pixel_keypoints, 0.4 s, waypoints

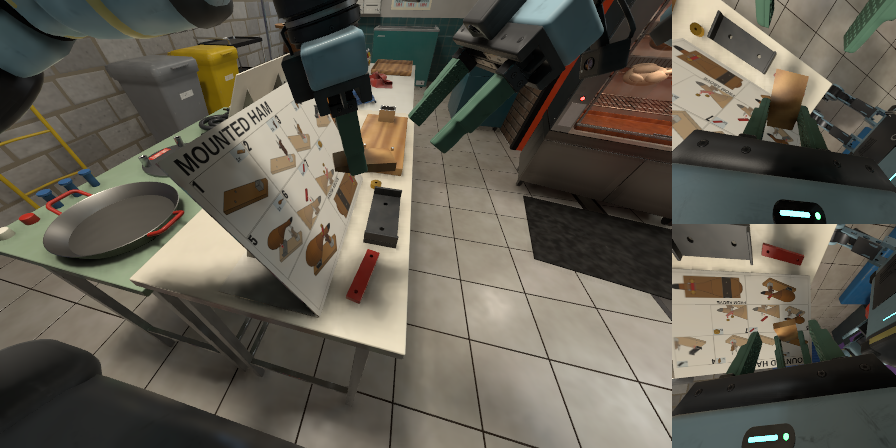R 112 -115 264, -57 62 54, 9 70 -71, 66. L 22 -87 282, 26 67 70, 10 70 -71, 39. Base. Head 14 45. Camera 376, 0 -71 -70

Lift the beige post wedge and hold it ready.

R702176499 L509238544534421546526392517 B500500500
